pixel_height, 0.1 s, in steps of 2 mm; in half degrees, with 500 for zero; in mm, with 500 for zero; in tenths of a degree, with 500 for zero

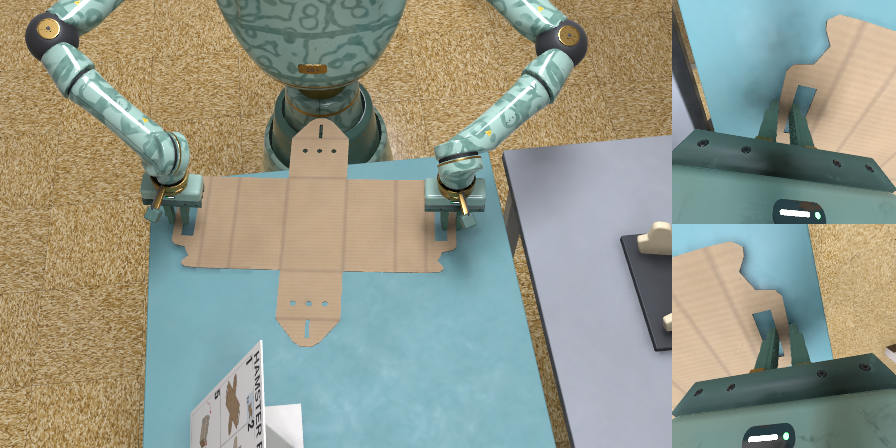R -364 1446 970, -7 100 1, -100 -7 4, 16. L 173 1452 947, 2 100 0, -100 2 4, 16. Base. Camera 2285, -3 84 55, 100 4 0

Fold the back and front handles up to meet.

R178217419500500500494 L450220419500500495494 B500500500
